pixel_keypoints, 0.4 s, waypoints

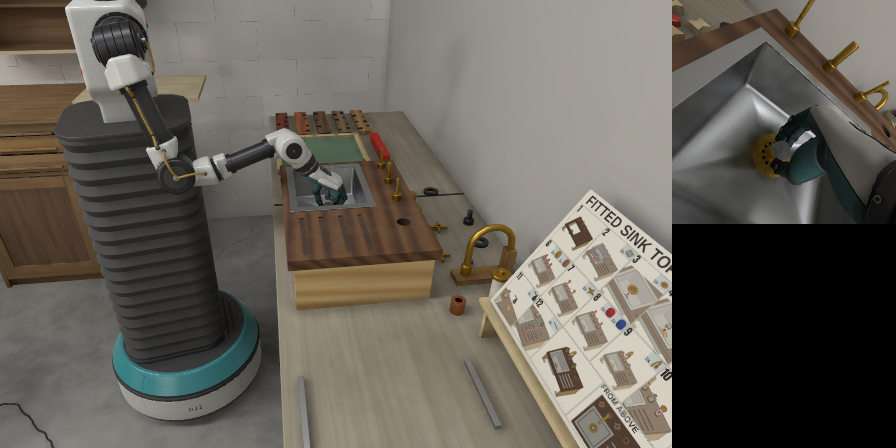R -22 -56 1391, -2 84 54, 99 -7 15, 22, tips 14 28 124, 24 65 125, 5 65 125, -9 40 59, -21 39 53. Base. Camera 786, 1 -84 -54

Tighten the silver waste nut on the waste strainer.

R492414501489467508496473492t504520494i498489496m500491496r499501498l500501499 B500500500
